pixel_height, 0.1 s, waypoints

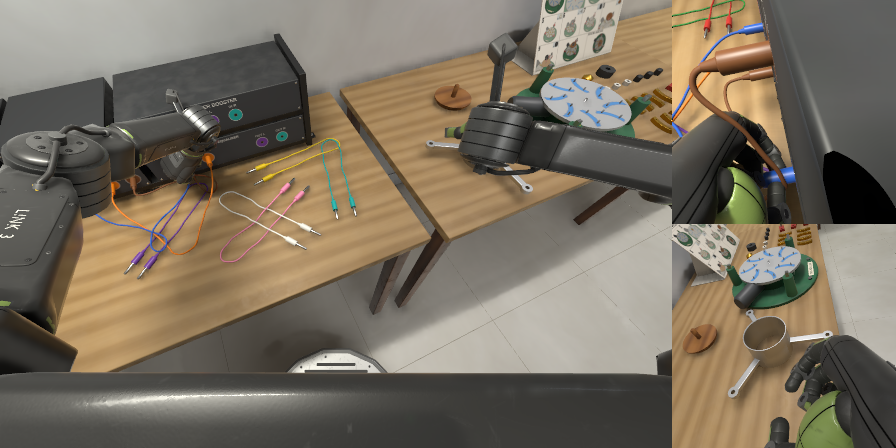R 243 370 433, -23 67 71, 97 17 16, 14, tips 17 27 106, 17 68 108, 6 44 74, -10 40 66, -22 39 59. L -404 586 543, -10 88 47, 84 -18 51, 0, tips 11 -40 103, 18 -60 107, 7 -45 62, -10 -44 56, -22 -42 51. Base. Head 0 58. Camera 640, 0 85 53, 100 0 0

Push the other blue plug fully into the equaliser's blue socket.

R461132269500500500501t500500500i500500500m500500500r500500500l500500499 L187165056499501500501t511474480i507531476m500500500r500500499l500500500 B500500500 E502497
